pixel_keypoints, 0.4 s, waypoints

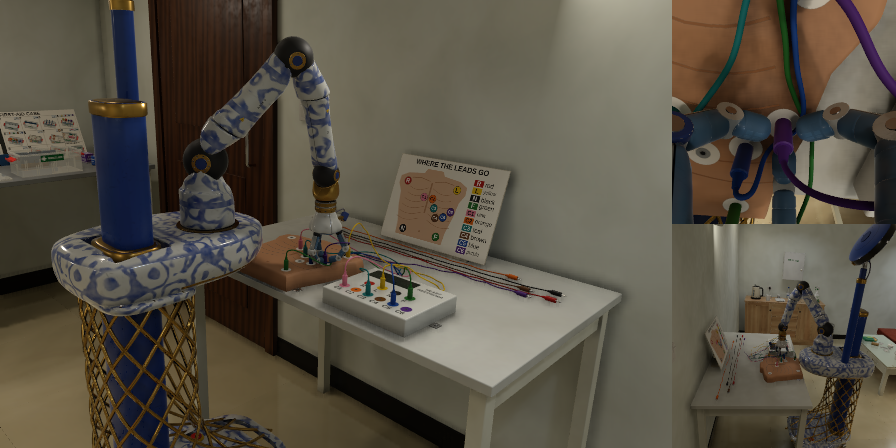R -32 107 1650, -2 96 27, 39 25 -88, 21, tips 0 -19 131, 16 9 132, -15 9 132. Base. Camera 614, 3 -96 -28

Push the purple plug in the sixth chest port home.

R489486498485543500492551495t500500501i501501501m498501501 B500500500
